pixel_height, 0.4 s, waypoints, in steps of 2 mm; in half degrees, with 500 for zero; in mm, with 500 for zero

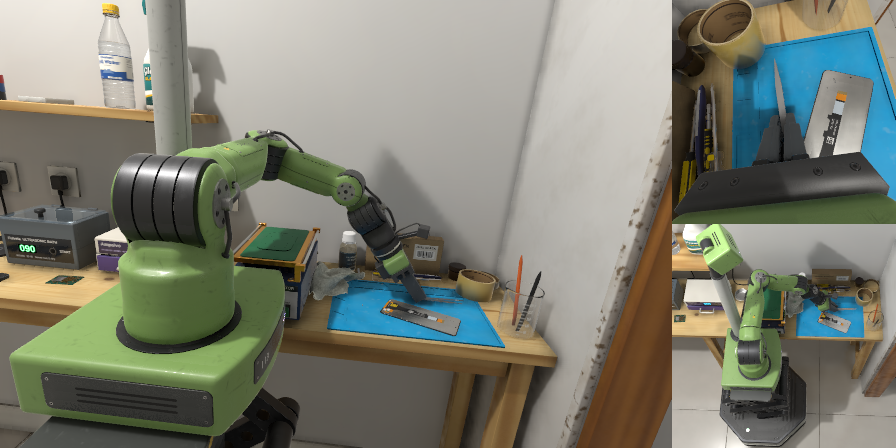R 215 371 727, 61 79 -1, -2 0 -100, 9. Camera 1151, 2 29 96, 100 -7 0

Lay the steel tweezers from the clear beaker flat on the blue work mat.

R417293390500500500511
